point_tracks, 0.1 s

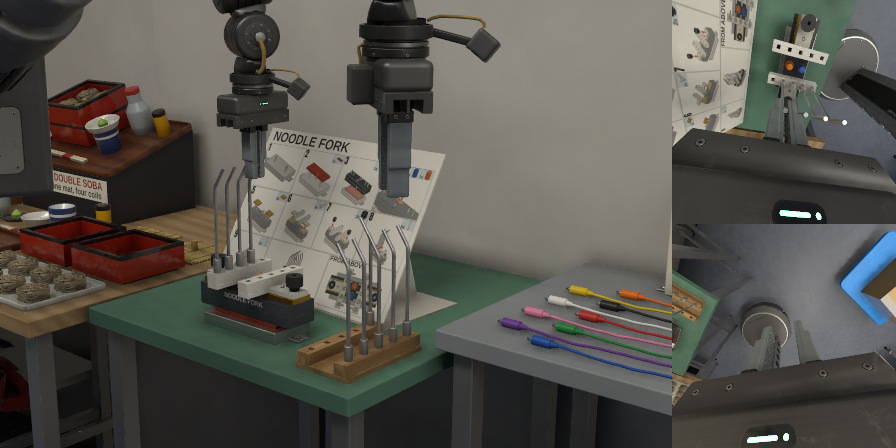R 56 -42 987, 0 97 24, 17 24 -96, 28. L -128 -84 1579, 0 97 24, -67 18 -72, 4. Base. Camera 549, 0 -97 -24
0: (394.7, 56.3, 0.958)
1: (387.3, 175.2, 1.010)
2: (398.1, 184.9, 0.964)
10: (251.8, 92.6, 1.550)
11: (247.9, 170.3, 1.570)
12: (259.2, 168.1, 1.587)
base: (0.000, 0.000, 0.000)

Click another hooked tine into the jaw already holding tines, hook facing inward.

0: (395.6, 56.7, 0.958)
1: (388.1, 175.6, 1.010)
2: (398.9, 185.2, 0.964)
10: (251.9, 92.7, 1.550)
11: (245.7, 170.9, 1.566)
12: (261.6, 167.7, 1.591)
